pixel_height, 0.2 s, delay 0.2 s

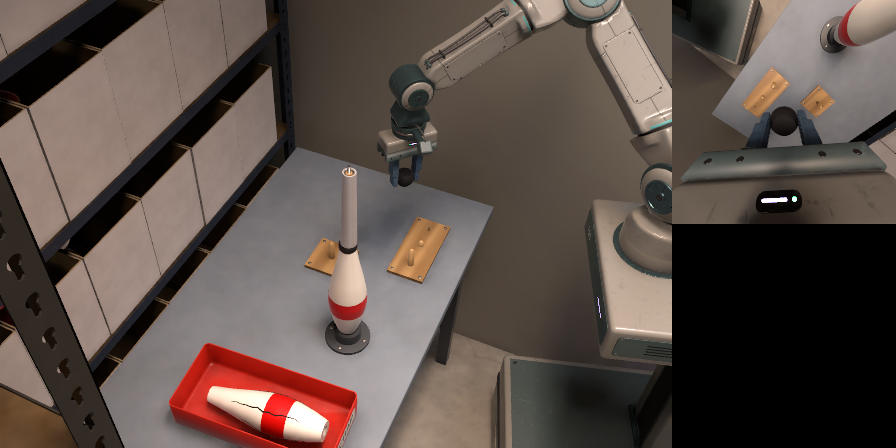R 137 1019 1154, 0 100 0, -93 0 -37, 38. Base. Camera 1325, 0 71 71, 100 1 0

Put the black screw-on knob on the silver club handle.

R396166362500464500490 B500500500
